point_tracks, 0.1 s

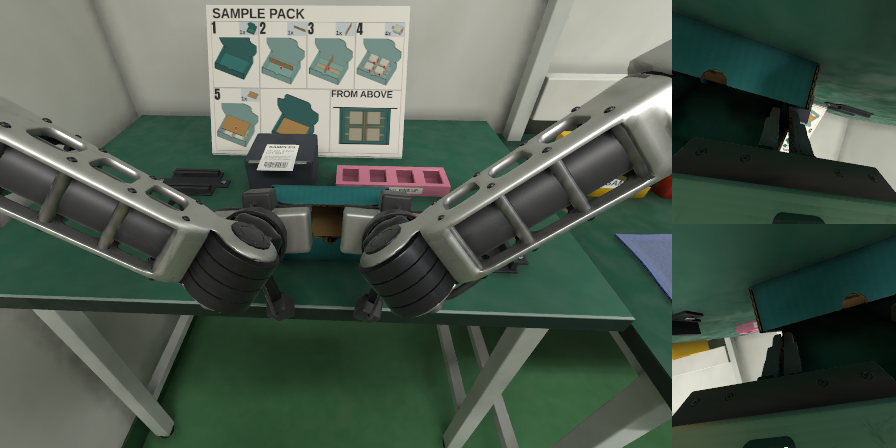R 67 -16 473, 5 -25 97, -100 -9 2, 2. L -82 -19 477, 2 -26 97, -100 5 4, 14. Base. Head 0 40. Camera 359, 0 -77 -64
0: (392.2, 236.7, 0.357)
1: (389.9, 212.8, 0.473)
2: (374.2, 211.4, 0.473)
10: (257.3, 234.2, 0.361)
11: (266.5, 210.6, 0.478)
12: (289.6, 209.4, 0.476)
base: (0.000, 0.000, 0.000)
head: (0.001, 0.699)

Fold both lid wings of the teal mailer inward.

0: (392.1, 236.8, 0.357)
1: (390.5, 212.7, 0.472)
2: (373.6, 211.2, 0.473)
10: (255.9, 236.6, 0.354)
11: (264.0, 212.0, 0.470)
12: (290.3, 210.7, 0.469)
